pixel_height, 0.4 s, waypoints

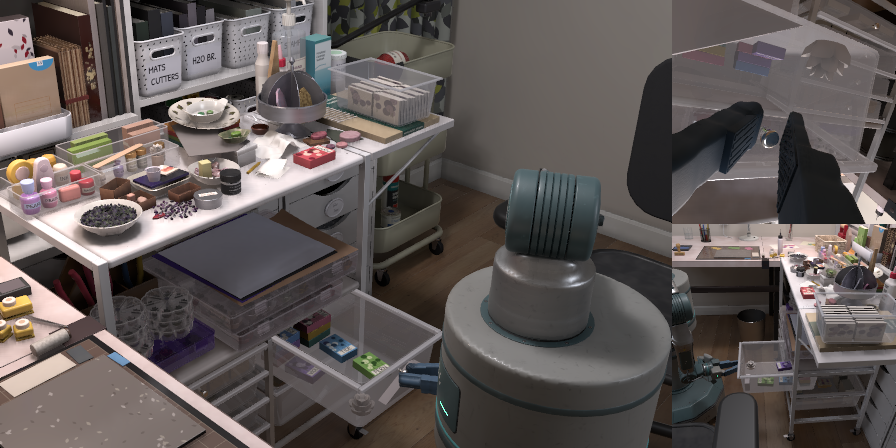R 168 1097 1420, -93 13 35, -35 -5 -93, 19. Camera 1185, 1 45 89, 100 -2 0

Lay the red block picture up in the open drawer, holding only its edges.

R420382098495510495500
